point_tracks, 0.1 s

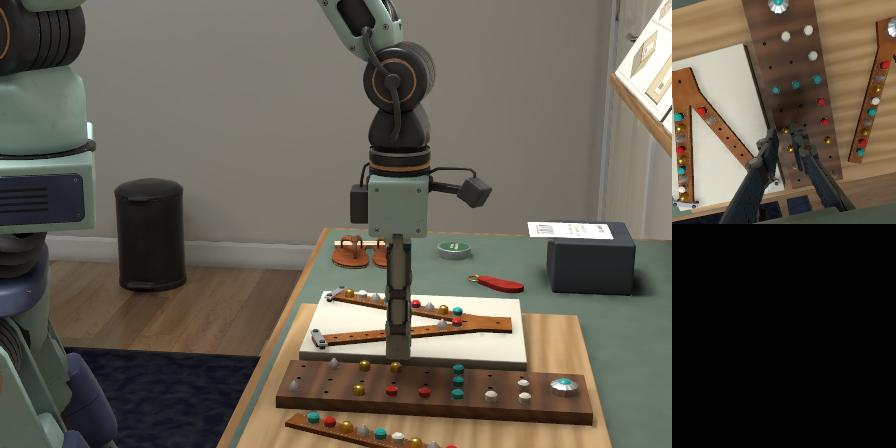R 68 120 1166, 1 96 27, -10 27 -96, 20. Base. Camera 498, 0 -96 -27
0: (398.4, 227.3, 1.134)
1: (398.5, 327.2, 1.185)
2: (397.0, 340.6, 1.147)
base: (0.000, 0.000, 0.000)

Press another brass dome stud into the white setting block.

0: (397.7, 230.8, 1.132)
1: (397.1, 330.8, 1.183)
2: (394.9, 344.3, 1.145)
